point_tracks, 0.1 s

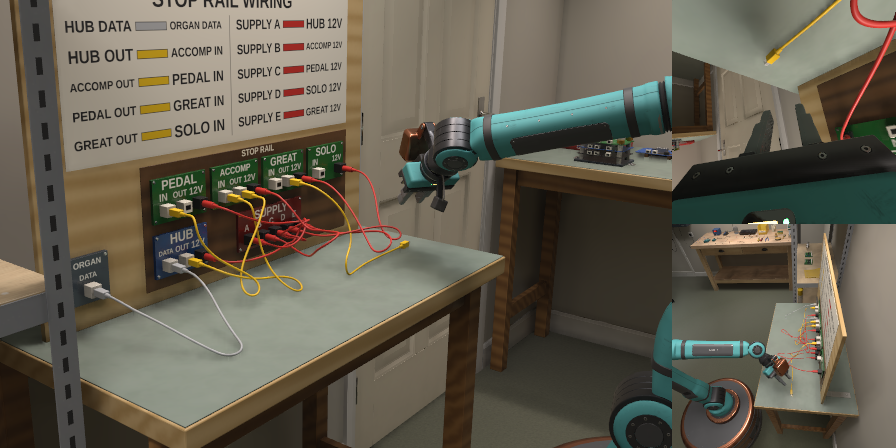R 162 -57 1675, -30 43 85, -93 8 -37, 32. Base. Camera 1374, 1 -96 -27
0: (432.9, 169.6, 1.572)
1: (420.9, 195.7, 1.684)
2: (399.3, 197.4, 1.665)
base: (0.000, 0.000, 0.000)

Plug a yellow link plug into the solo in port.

0: (421.2, 192.5, 1.605)
1: (415.5, 216.5, 1.718)
2: (393.2, 217.9, 1.705)
